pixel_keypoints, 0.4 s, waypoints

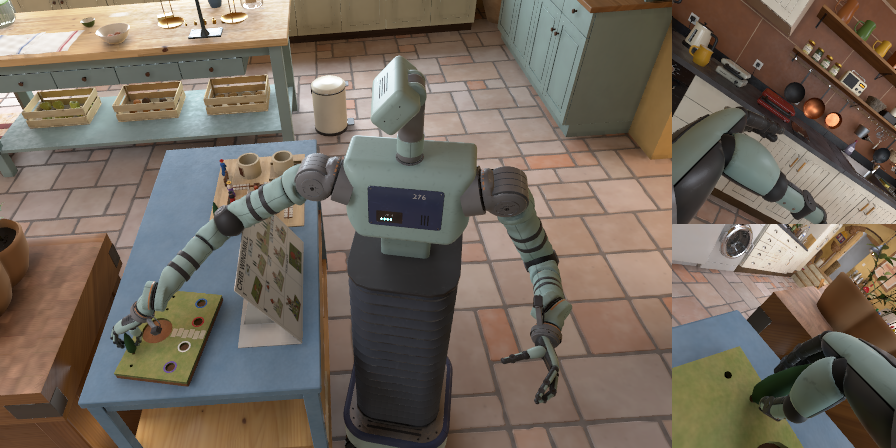R -591 342 1469, -7 76 65, -98 6 -18, 26, tips 13 19 105, 17 59 105, 3 58 105. L 388 322 1070, -87 43 -24, -47 -57 68, 81, tips 13 10 103, 18 -89 104, 3 -89 105. Base. Camera 2134, -6 -73 -68

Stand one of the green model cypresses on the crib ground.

R286636500300676499289678501t500502500i501496500m500495500 L727686500667701500701756500 B500500500
